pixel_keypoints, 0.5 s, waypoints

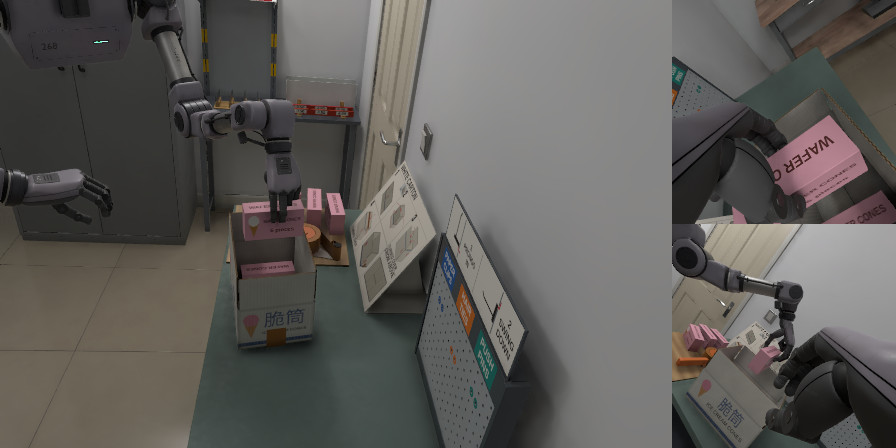R -475 -24 1030, 34 61 71, 77 -62 17, 22, tips 15 28 125, 22 65 125, 5 66 125, -12 66 122, -32 67 109. L -147 -34 1259, -11 75 65, -25 -65 72, 43, tips 15 -18 124, 23 -76 125, 5 -76 125, -12 -42 57, -27 -39 52. Base. Camera 1803, 8 -84 -53

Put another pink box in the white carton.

R215418500249492500269470500t500501500i500500500m500500500r500500500l500500500 L438516576435558567437577577t501494500i500504500m500503500r500501501l500500500 B500500500
